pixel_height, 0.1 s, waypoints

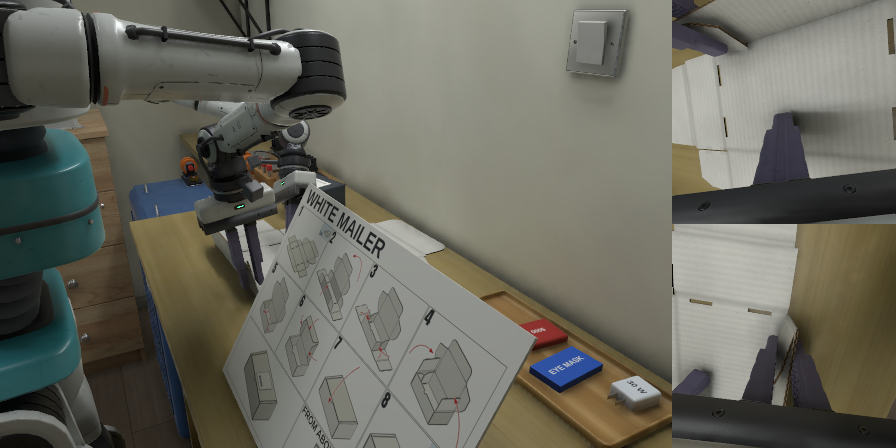R -165 459 866, 9 99 5, -88 11 -46, 16. L -99 476 988, -2 87 -50, -45 44 78, 0. Base. Camera 494, -1 38 93, 100 3 0

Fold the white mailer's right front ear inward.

R252278034500500500484 L290260010501500501500 B500500500
